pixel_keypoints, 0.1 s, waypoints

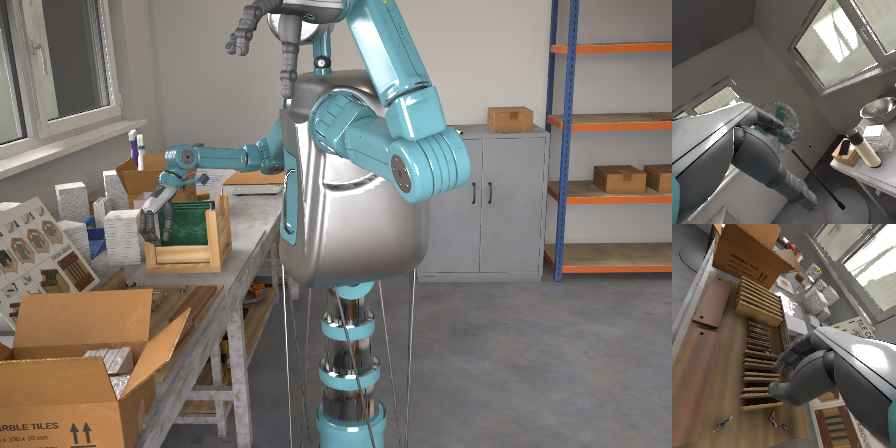R -457 36 1703, 4 96 27, -63 23 -74, 17, tips 15 31 124, 24 63 125, 7 63 125. L -89 -193 811, -30 94 -15, 44 27 85, 96, tips 15 12 123, 21 -106 124, 4 -106 125. Base. Camera 666, -3 -96 -27

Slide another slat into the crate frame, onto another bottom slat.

R304491442312560440300566431t500500500m500500500 L457143500t500500500 B500500500
